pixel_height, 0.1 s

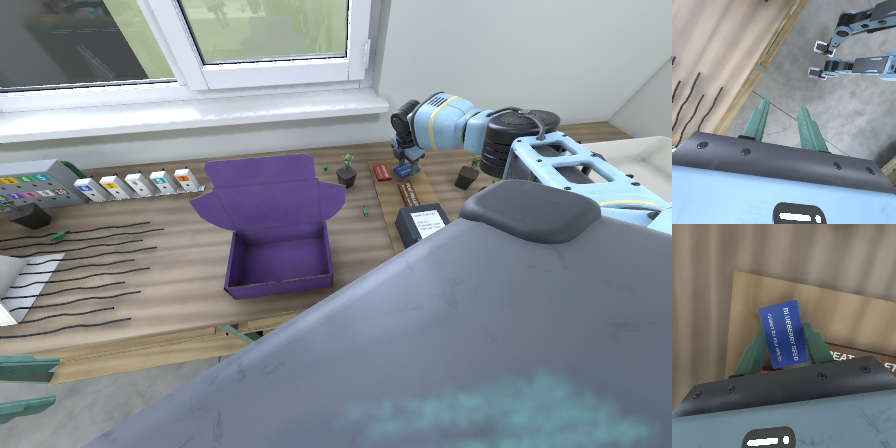R 258 524 648, 27 95 15, 50 -1 -87, 50. L -389 362 7, 21 97 13, 53 0 -85, 40. Base. Head -32 53. Camera 566, 0 80 60, 100 0 0

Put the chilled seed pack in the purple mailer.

R410162077500497500498 L038384204 B500500500
